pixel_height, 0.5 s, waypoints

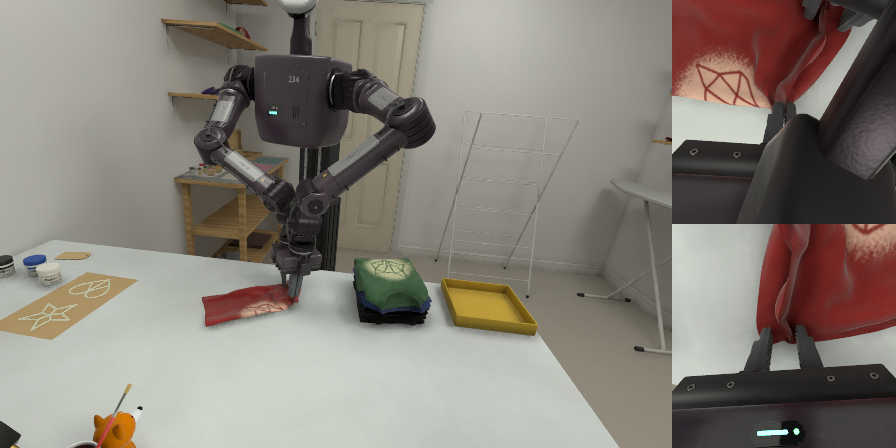R -102 534 929, 3 100 -9, -95 0 -30, 27. L -80 501 821, -12 99 3, 86 9 50, 2. Base. Camera 548, 2 34 94, 100 -7 0

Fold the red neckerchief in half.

R288281011500500500490 L293290047500500500503 B500500500
